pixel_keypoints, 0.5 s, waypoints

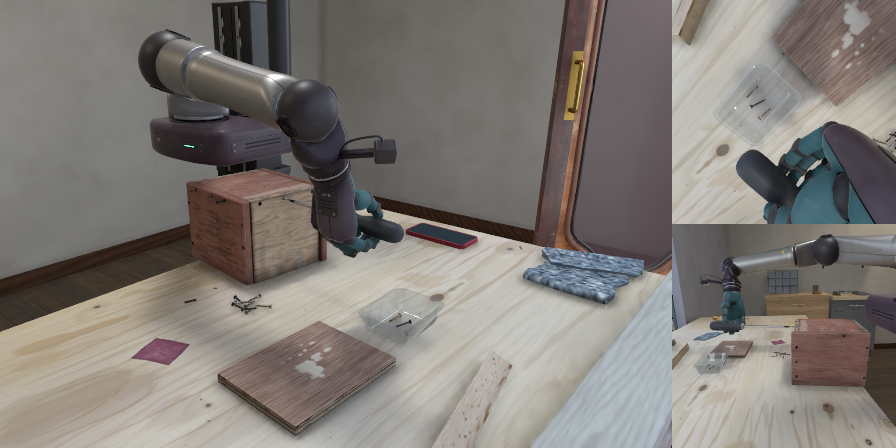R 58 5 814, 53 16 83, -26 97 -2, 22, tips 15 27 124, 21 64 125, 4 65 124, -13 61 121, -28 61 109. Camera 422, 0 -95 -32

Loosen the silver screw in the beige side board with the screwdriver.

R512434511541492506533513496t501535486i499477490m501489495r500497499l500501500
